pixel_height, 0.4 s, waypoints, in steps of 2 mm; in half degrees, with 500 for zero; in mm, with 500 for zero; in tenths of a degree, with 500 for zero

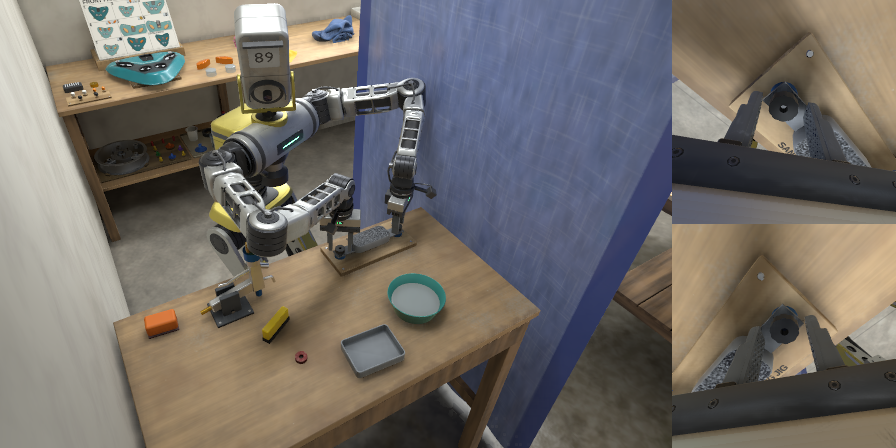R 18 924 1013, 0 100 0, -100 0 7, 44. L 195 927 1115, 0 100 0, -40 0 -92, 44. Base. Camera 1801, 0 64 77, 100 -1 0

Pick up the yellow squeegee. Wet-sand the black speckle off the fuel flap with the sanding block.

R340201519500485500500 L430210469 B500500500
